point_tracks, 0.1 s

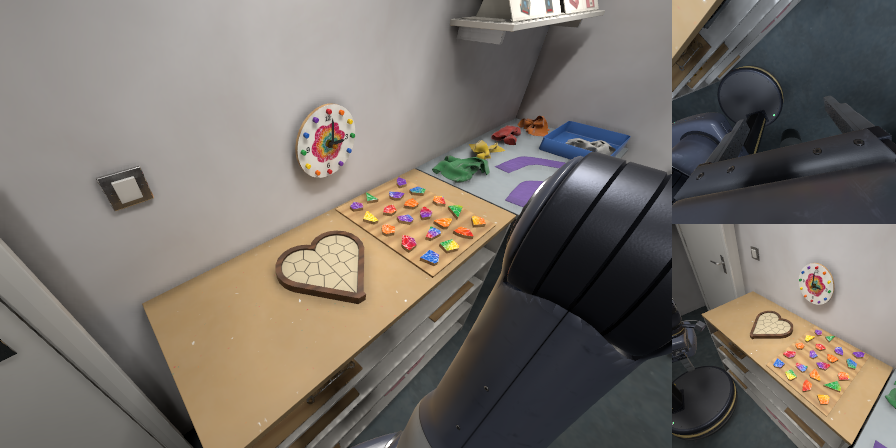R 411 135 551, 0 78 63, 94 -21 26, 110. Base. Camera 709, 0 -78 -63
0: (596.1, 249.5, 0.476)
1: (532.9, 307.3, 0.534)
2: (586.3, 287.7, 0.568)
base: (0.000, 0.000, 0.000)

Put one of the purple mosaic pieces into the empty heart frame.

0: (595.9, 249.4, 0.477)
1: (532.9, 307.1, 0.535)
2: (586.1, 287.7, 0.569)
base: (0.005, -0.022, 0.017)
